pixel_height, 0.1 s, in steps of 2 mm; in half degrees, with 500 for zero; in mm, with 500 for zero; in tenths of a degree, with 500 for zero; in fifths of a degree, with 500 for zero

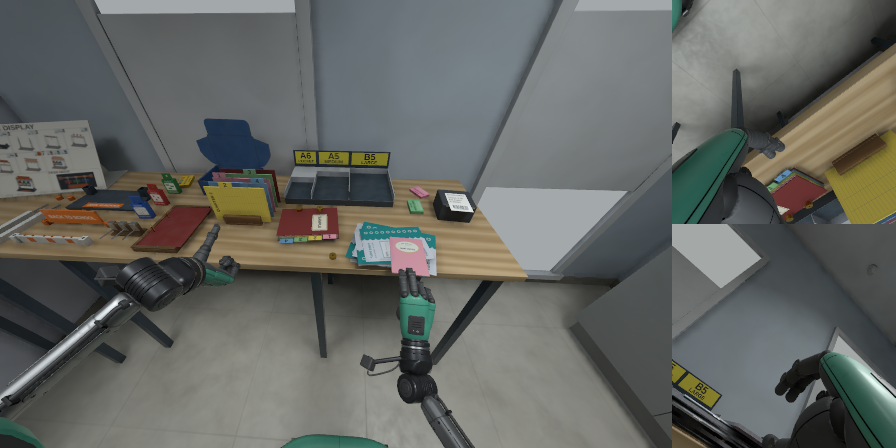R 174 491 345, 13 23 97, -1 -97 23, 41, tips 15 19 124, 23 75 125, 6 75 125, -10 40 66, -21 39 60. L -276 400 378, 5 9 99, 0 -100 9, 96, tips 15 12 123, 23 -106 124, 6 -106 125, -10 -40 66, -21 -39 60. Base. Head 3 38. Camera 1404, 0 65 76, 100 0 0

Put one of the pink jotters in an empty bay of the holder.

R397285449508516500499t500500500i500500500m500500500r500500501l500500500 L222248502t500500500i500500500m500500500r500500500l500501500 B500500500 E501500
